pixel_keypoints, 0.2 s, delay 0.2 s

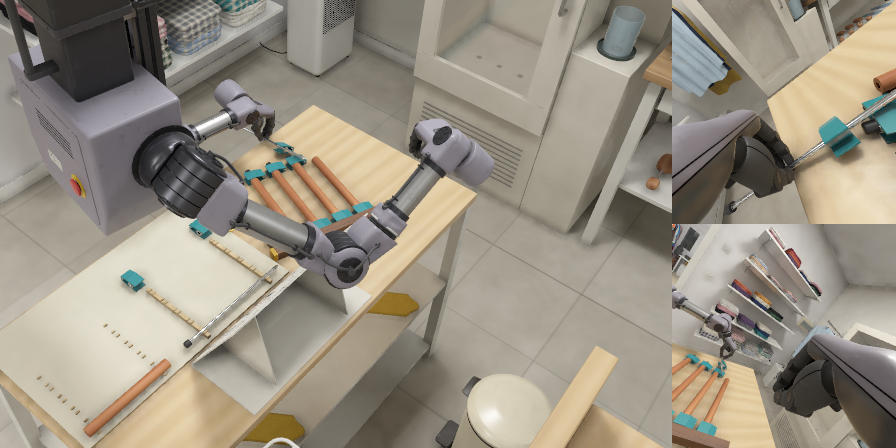R 179 -166 1667, -23 25 94, -29 -94 18, 0, tips 14 40 124, 21 50 125, 5 50 124, -12 41 60, -27 39 55. L -213 -257 2169, -4 68 73, -61 56 -56, 2, tips 13 -38 123, 21 -55 125, 5 -56 125, -12 -43 56, -28 -41 51. Base. Camera 2231, 5 -68 -73

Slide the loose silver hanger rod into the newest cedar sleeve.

R597359500579397500577380500t502504499i500498499m500499500r500500500l500500500 L429316503428366504432362502t504484494i499511496m500506497r500500500l500500500 B500500500
